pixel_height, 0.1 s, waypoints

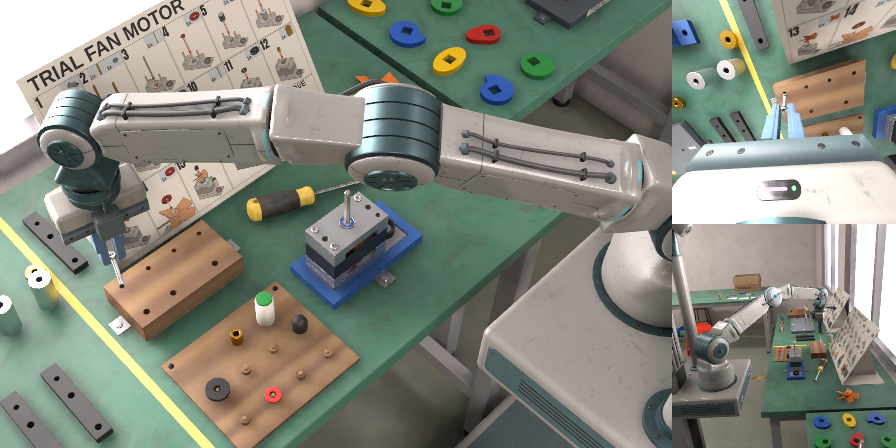R -285 1000 744, -1 100 -1, 86 1 52, 10. Base. Camera 1117, 0 78 62, 100 0 0

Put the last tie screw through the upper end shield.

R112238143500501499490 B500500500
